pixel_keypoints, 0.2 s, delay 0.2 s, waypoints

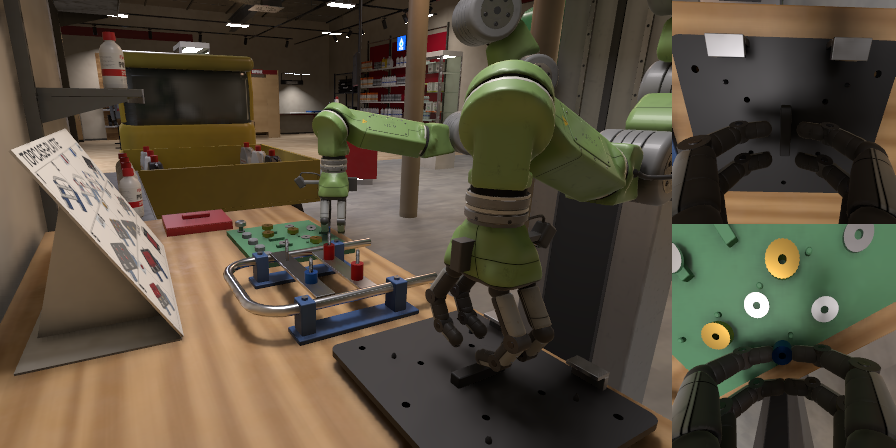R -5 22 1002, 0 96 28, 5 -28 96, 13, tips 18 -16 130, 18 14 130, -18 6 127, -18 -6 127. L 158 139 462, 0 96 27, 46 24 -85, 24, tips 18 20 131, 18 -20 131, -18 -20 131, -18 20 131. Base. Camera 302, 0 -96 -28

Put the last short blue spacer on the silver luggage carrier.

R492415433492497441492493430t500509496i500487493m500493496r500507496 L654533500656701505629674496t500501500i500501500m500500500r500499500 B500500500
